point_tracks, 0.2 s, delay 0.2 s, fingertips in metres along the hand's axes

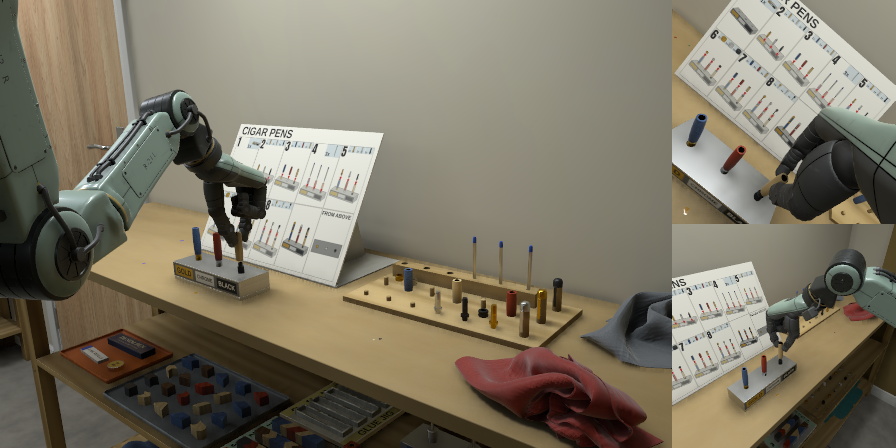R -174 19 1146, 8 95 30, 60 -29 74, 0, tips 19 43 148, 22 70 150, 8 54 76, -13 51 67. Camera 414, -4 -97 -26
0: (228.4, 167.8, 1.110)
1: (232.8, 235.4, 1.139)
2: (241.0, 232.0, 1.154)
3 thumb: (0.019, 0.043, 0.148)
4 index: (0.022, 0.070, 0.150)
5 middle: (0.008, 0.054, 0.076)
6 ring: (-0.013, 0.051, 0.067)

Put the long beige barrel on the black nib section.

0: (228.9, 172.3, 1.112)
1: (233.4, 239.6, 1.141)
2: (241.4, 236.2, 1.156)
3 thumb: (0.021, 0.055, 0.144)
4 index: (0.024, 0.057, 0.146)
